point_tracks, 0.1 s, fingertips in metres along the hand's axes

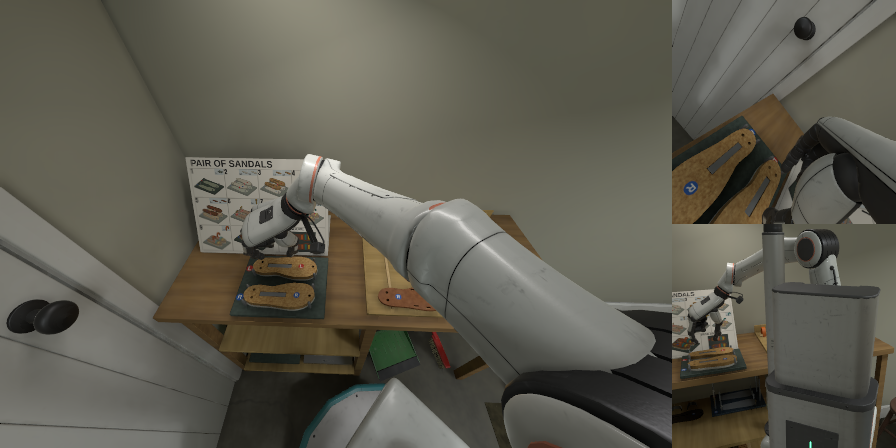R -168 82 617, -3 52 86, -99 9 -9, 36, tips 21 27 176, 21 107 178, 9 62 105, -14 57 93, -31 56 84. Base. Head 43 46. Camera 1403, 0 -69 -72
0: (263.4, 231.7, 0.514)
1: (284.4, 251.8, 0.619)
2: (263.6, 253.8, 0.614)
3 thumb: (0.021, 0.027, 0.176)
4 index: (0.021, 0.107, 0.178)
5 middle: (0.009, 0.062, 0.105)
6 ring: (-0.014, 0.057, 0.093)
7 little: (-0.031, 0.056, 0.084)
base: (0.000, 0.000, 0.000)
head: (0.750, 0.804)

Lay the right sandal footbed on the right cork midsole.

0: (263.2, 231.0, 0.513)
1: (284.3, 251.3, 0.618)
2: (263.5, 253.3, 0.613)
5 middle: (0.009, 0.062, 0.106)
6 ring: (-0.014, 0.058, 0.093)
7 little: (-0.030, 0.056, 0.084)
